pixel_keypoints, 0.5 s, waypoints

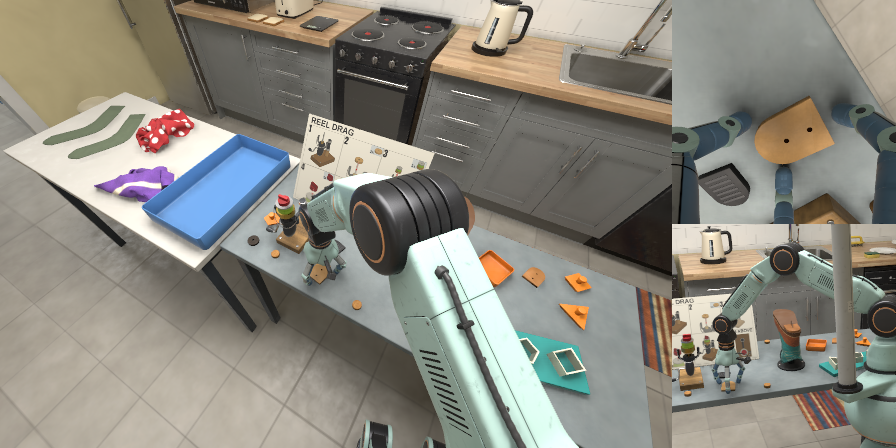R -42 135 836, -1 61 79, -98 -15 11, 76, tips 0 -41 146, 49 28 147, -36 20 146. Base. Camera 1517, 0 -61 -79

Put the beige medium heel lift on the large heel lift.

R484533503497568505474563501t500513500i489494500m512494501 B500500500
